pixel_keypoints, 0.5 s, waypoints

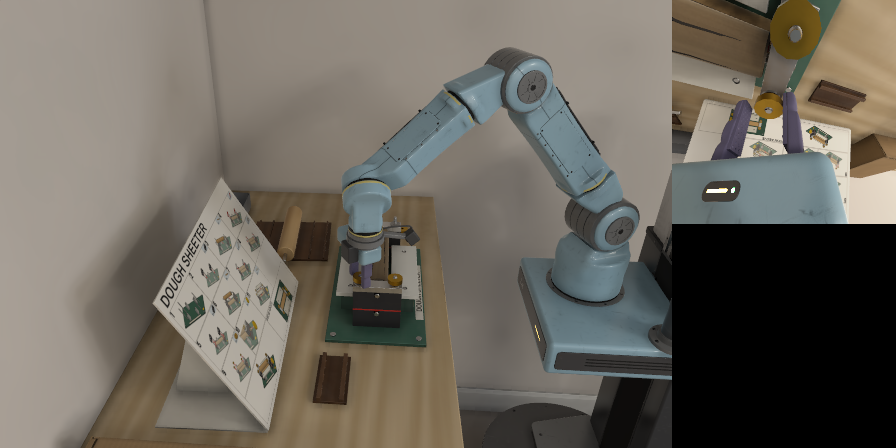R 55 108 1128, 1 86 51, 44 45 -77, 38. Base. Camera 783, -1 -87 -50

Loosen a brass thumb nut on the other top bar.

R517502502526571498508591505
